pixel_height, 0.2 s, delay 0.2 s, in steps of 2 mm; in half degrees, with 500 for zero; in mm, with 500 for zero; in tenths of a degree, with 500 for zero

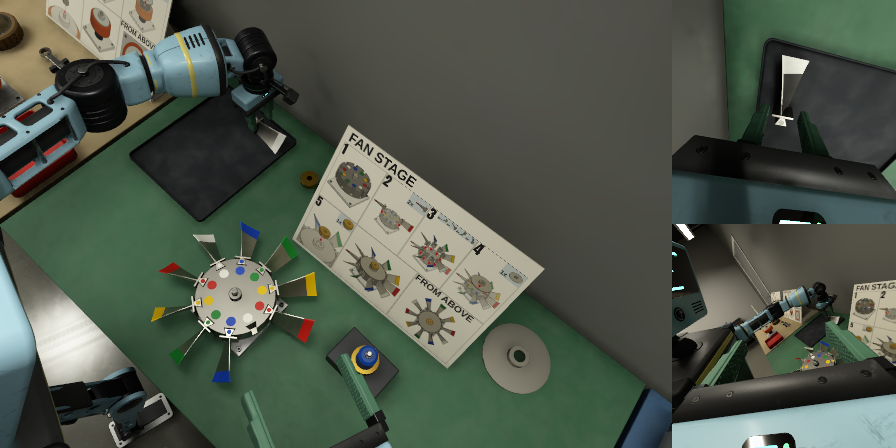R 9 562 81, -44 7 90, 86 31 40, 110. L -100 923 730, -1 100 0, -67 0 -74, 40. Base. Camera 1828, 8 89 45, 100 -9 0

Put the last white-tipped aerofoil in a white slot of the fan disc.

R300383633 L260125441 B500500500
